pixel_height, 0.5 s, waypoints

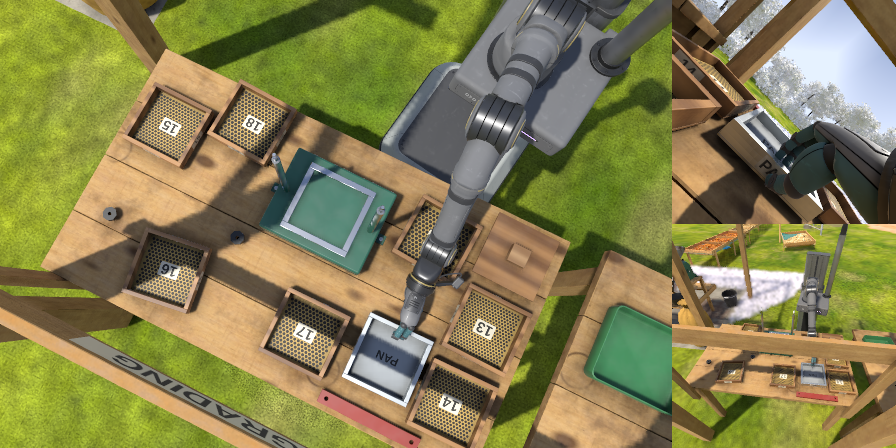R 168 1246 -57, -20 88 -43, -37 -48 -80, 20, tips 13 23 104, 18 56 105, 4 56 105. Base. Camera 1276, 1 99 15, 100 -1 0

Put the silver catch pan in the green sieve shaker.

R401327025500500500480t500508500i500492500m500493500 B500500500
